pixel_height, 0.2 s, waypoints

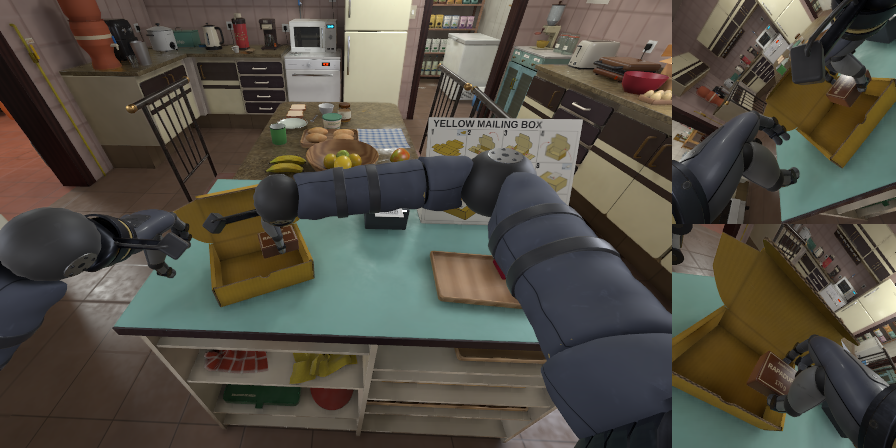R -129 419 457, 4 99 13, -38 -11 92, 34, tips 16 13 125, 15 79 125, 6 45 63, -10 43 56, -22 42 51. L -287 363 344, -9 97 21, 2 21 -98, 45, tips 15 -17 125, 23 -76 126, 6 -77 126, -10 -41 66, -21 -39 60. Base. Head -19 40. Camera 535, 0 64 77, 100 0 0

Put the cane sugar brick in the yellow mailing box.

R276237100500500500485t501513499i501488498m500500500r500499500l501499500 L175255173500500500501t500500500i500500500m500500500r500500499l500500500 B500500500
